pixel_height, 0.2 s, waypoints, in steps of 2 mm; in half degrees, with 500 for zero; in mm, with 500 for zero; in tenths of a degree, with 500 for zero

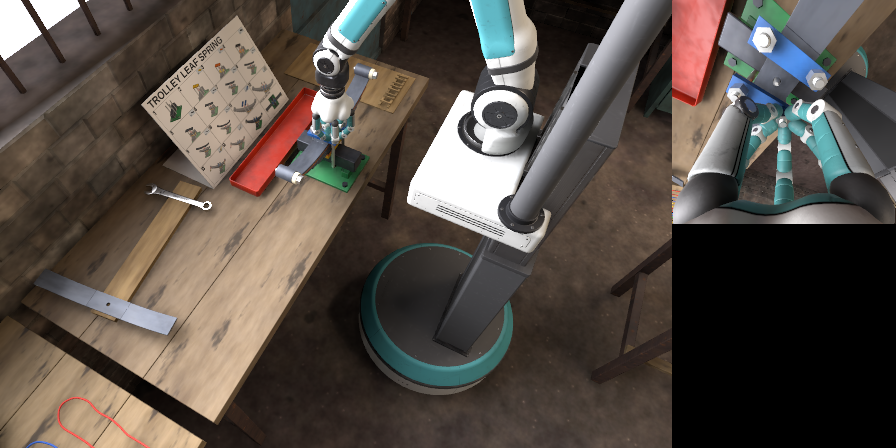R -11 904 850, 0 100 0, 68 0 -73, 13, tips 0 -17 145, 14 -3 145, 8 11 144, -7 12 145, -14 -4 145. Base. Camera 1923, 0 85 53, 100 0 0

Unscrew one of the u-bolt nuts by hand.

R332134509500503500501t500499500i499499500m500501500r500501500l499500501 B500500500
